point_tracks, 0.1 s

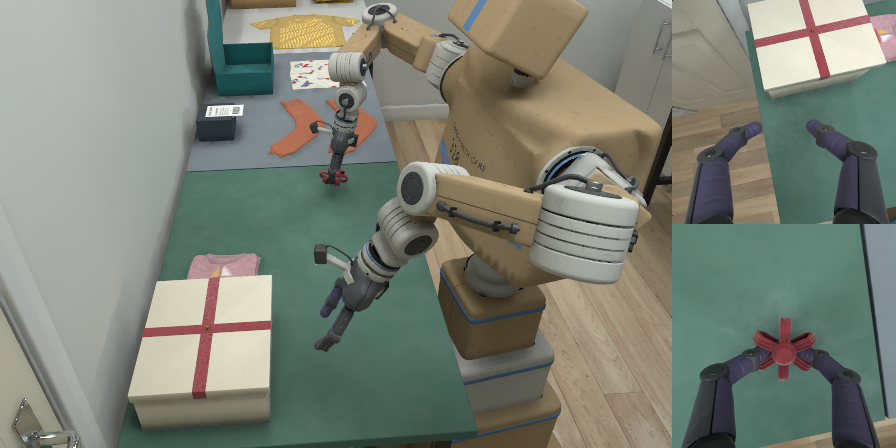R -5 -132 1564, -17 77 62, 24 -58 78, 29, tips 0 -24 145, 0 22 146. L -19 161 921, -49 67 56, 11 -59 80, 52, tips 0 34 146, 0 -34 146. Base. Camera 1694, -1 -80 -60
0: (341.4, 135.4, 1.489)
1: (331.0, 178.5, 1.544)
2: (335.4, 169.1, 1.583)
3: (0.000, -0.024, 0.145)
4: (0.000, 0.022, 0.146)
10: (362.5, 278.3, 0.854)
11: (325.9, 309.0, 0.950)
12: (320.3, 342.2, 0.892)
13: (0.000, 0.034, 0.146)
14: (0.000, -0.034, 0.146)
base: (0.000, 0.000, 0.000)

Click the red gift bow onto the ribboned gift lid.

0: (331.2, 130.3, 1.474)
1: (323.0, 172.8, 1.535)
2: (326.5, 166.3, 1.562)
3: (0.000, -0.007, 0.139)
4: (0.000, -0.002, 0.137)
10: (362.4, 278.4, 0.854)
11: (325.8, 309.0, 0.950)
12: (320.2, 342.4, 0.892)
13: (0.000, 0.035, 0.146)
14: (0.000, -0.034, 0.147)
